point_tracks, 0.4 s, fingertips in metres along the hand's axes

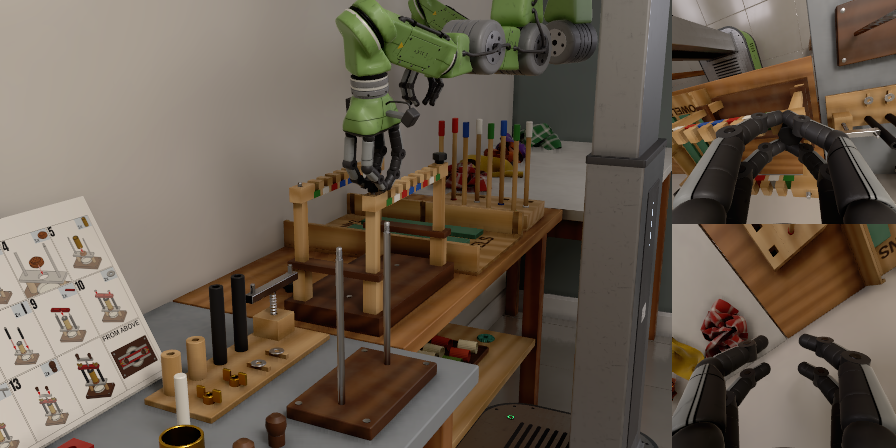R 239 -346 2252, -1 97 24, -90 10 -43, 33, tips 18 -25 146, 18 25 147, -18 24 146, -18 -25 147. L 65 -70 1320, 8 90 43, -69 36 -63, 0, tips 19 4 145, 18 -7 146, -18 -3 146, -18 8 147. Base. Camera 1301, -2 -96 -26
0: (421.6, 56.1, 2.223)
1: (428.1, 99.4, 2.264)
2: (411.9, 100.1, 2.241)
3 thumb: (0.018, -0.025, 0.146)
4 index: (0.018, 0.025, 0.147)
5 middle: (-0.018, 0.024, 0.146)
6 ring: (-0.018, -0.025, 0.147)
10: (370.2, 110.2, 1.268)
11: (370.6, 182.2, 1.313)
12: (378.6, 178.2, 1.326)
13 thumb: (0.019, 0.004, 0.145)
14 index: (0.018, -0.007, 0.146)
15 middle: (-0.018, -0.003, 0.146)
16 ring: (-0.018, 0.008, 0.147)
base: (0.000, 0.000, 0.000)

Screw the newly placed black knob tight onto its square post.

0: (421.5, 56.2, 2.223)
1: (428.0, 99.5, 2.264)
2: (411.9, 100.1, 2.241)
5 middle: (-0.018, 0.023, 0.147)
6 ring: (-0.018, -0.024, 0.147)
10: (366.9, 110.5, 1.269)
11: (370.3, 182.5, 1.314)
12: (380.7, 179.1, 1.322)
13 thumb: (0.018, -0.003, 0.141)
14 index: (0.018, 0.006, 0.140)
15 middle: (-0.018, 0.011, 0.139)
16 ring: (-0.018, -0.008, 0.139)
